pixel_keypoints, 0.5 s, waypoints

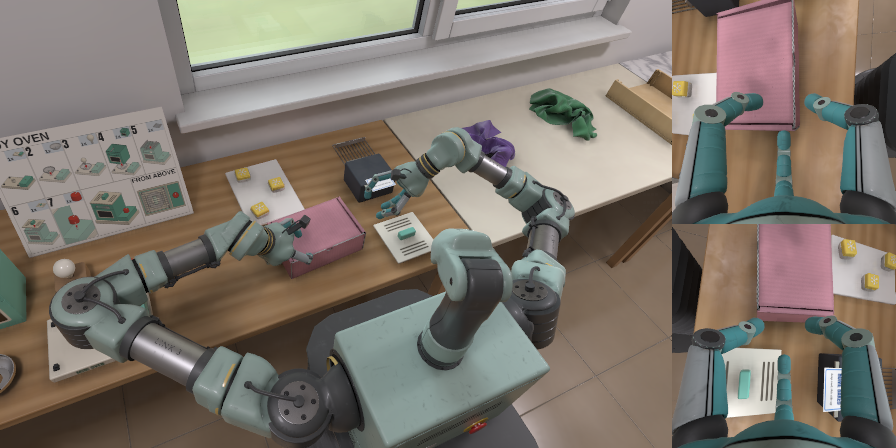R 113 -50 1144, -68 55 48, -9 -72 69, 54, tips 0 -34 147, 31 18 147, -31 18 147. L -95 60 1056, 38 16 91, 79 46 -41, 55, tips 0 35 147, 31 -18 147, -31 -18 147. Base. Camera 975, 6 -63 -77

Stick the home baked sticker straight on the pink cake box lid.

R590424547552466539550451530t500509500i491496500m508495500 L436510514469526517455523504t500486499i487507498m514508498 B500500500
